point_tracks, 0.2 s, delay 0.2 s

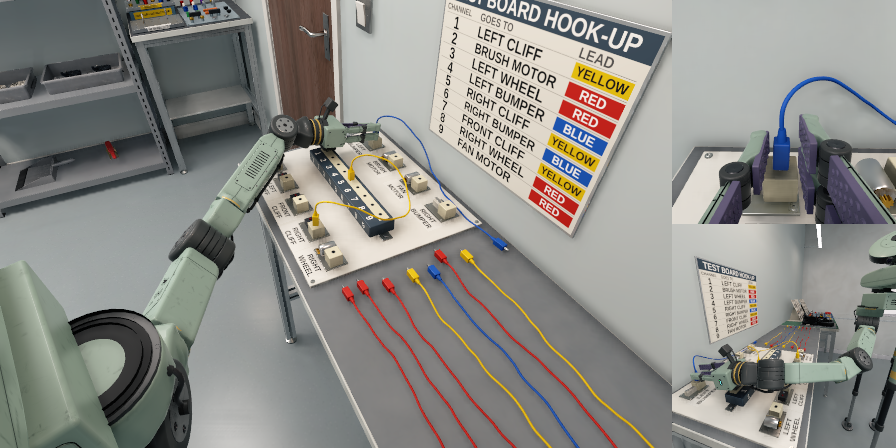R 91 -253 1071, 90 -14 41, 41 59 -70, 22. Base. Camera 593, -4 -75 -66
0: (328.0, 130.4, 1.022)
1: (365.3, 125.0, 1.085)
2: (372.7, 131.7, 1.056)
base: (0.000, 0.000, 0.000)

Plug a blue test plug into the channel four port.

0: (309.2, 109.6, 0.966)
1: (348.6, 111.2, 1.038)
2: (355.7, 117.7, 1.008)
